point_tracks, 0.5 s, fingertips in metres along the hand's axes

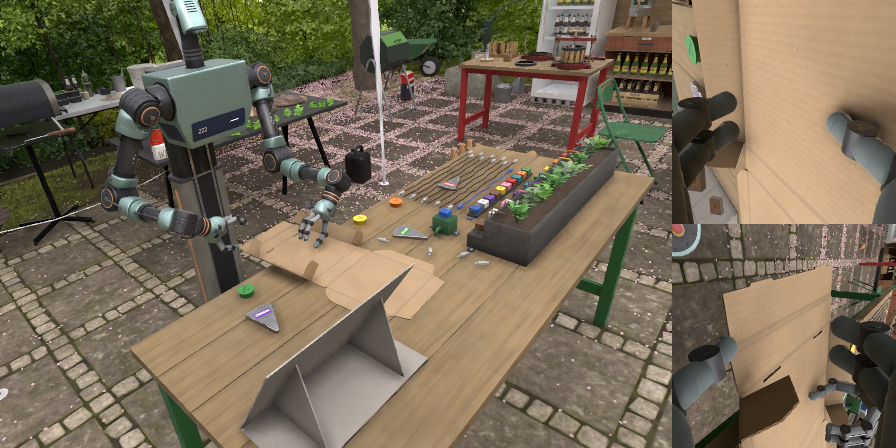R -337 39 1570, 56 18 81, 32 -95 -1, 67, tips 0 -43 145, 12 41 146, -12 41 146. L -87 56 1546, -41 89 -18, 47 38 80, 64, tips 0 40 145, 12 -41 147, -12 -41 146. Base. Camera 832, -8 -87 -48
0: (211.4, 228.2, 1.474)
1: (234.4, 245.9, 1.571)
2: (242.3, 222.4, 1.570)
3 thumb: (0.000, -0.043, 0.145)
4 index: (0.012, 0.041, 0.146)
5 middle: (-0.012, 0.041, 0.146)
10: (324.3, 208.3, 1.568)
11: (315.8, 243.5, 1.579)
12: (303.4, 234.9, 1.512)
13 thumb: (0.000, 0.040, 0.145)
14 index: (0.012, -0.041, 0.147)
15 middle: (-0.012, -0.041, 0.146)
base: (0.000, 0.000, 0.000)

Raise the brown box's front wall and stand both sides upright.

0: (214.4, 240.3, 1.493)
1: (236.8, 257.1, 1.591)
2: (244.6, 233.7, 1.590)
5 middle: (-0.012, 0.042, 0.146)
10: (324.2, 211.0, 1.574)
11: (317.1, 247.1, 1.595)
12: (301.4, 236.2, 1.509)
13 thumb: (0.000, 0.064, 0.144)
